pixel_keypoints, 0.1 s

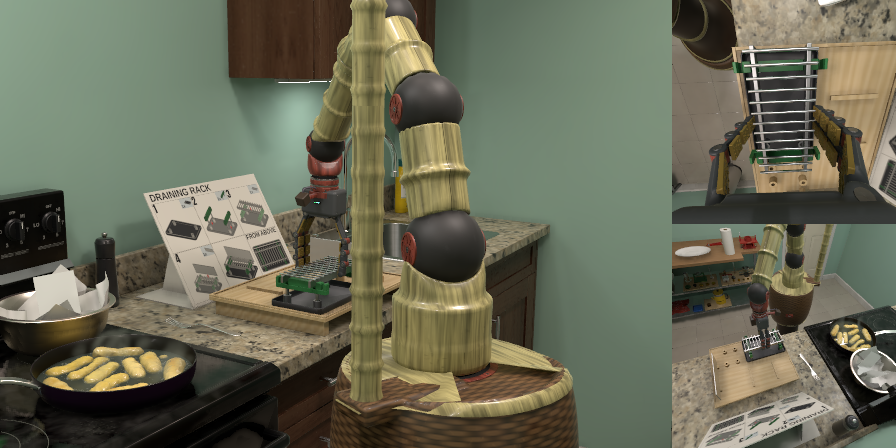R -31 95 1902, -3 98 22, -85 -14 51, 92. Base. Camera 579, 0 -98 -20

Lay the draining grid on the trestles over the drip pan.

R487488501504570502467559499 B500500500
